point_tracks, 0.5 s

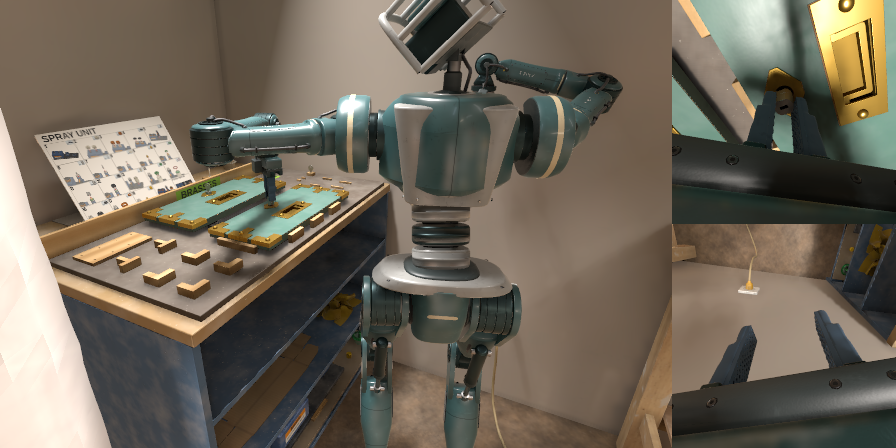R 430 -261 1215, 1 92 38, -99 -4 12, 60. L -195 -85 1190, 0 93 38, 46 33 -82, 18. Base. Camera 461, -1 -92 -39
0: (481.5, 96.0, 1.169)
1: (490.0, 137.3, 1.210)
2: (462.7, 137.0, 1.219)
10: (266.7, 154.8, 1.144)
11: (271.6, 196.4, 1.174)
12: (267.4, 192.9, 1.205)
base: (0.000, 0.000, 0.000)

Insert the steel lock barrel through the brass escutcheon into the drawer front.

0: (481.6, 96.1, 1.169)
1: (490.1, 137.4, 1.210)
2: (462.8, 137.1, 1.219)
10: (267.0, 158.4, 1.148)
11: (270.9, 198.9, 1.185)
12: (268.7, 197.0, 1.202)
